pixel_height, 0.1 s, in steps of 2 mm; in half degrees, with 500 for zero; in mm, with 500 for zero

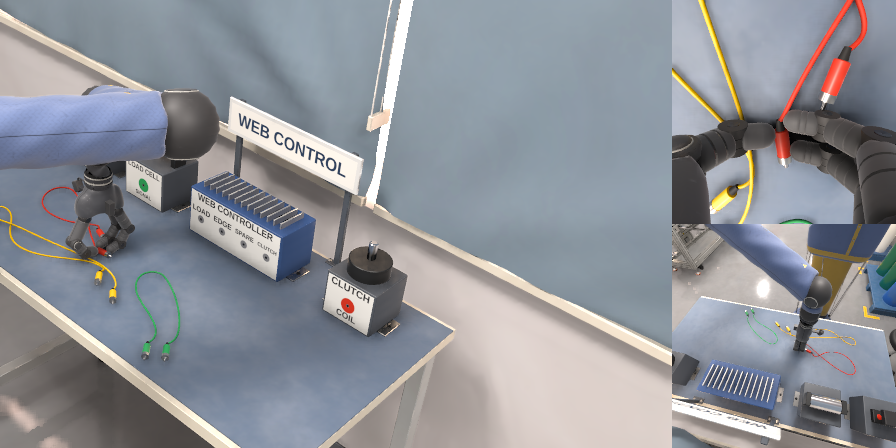R -393 1102 1547, 1 100 -1, 67 0 74, 10, tips 0 -19 159, 15 9 160, -15 17 160. Camera 1925, 7 52 85, 99 -13 0

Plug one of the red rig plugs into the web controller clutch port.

R099251411500500500497t500501500i500495500m500499500
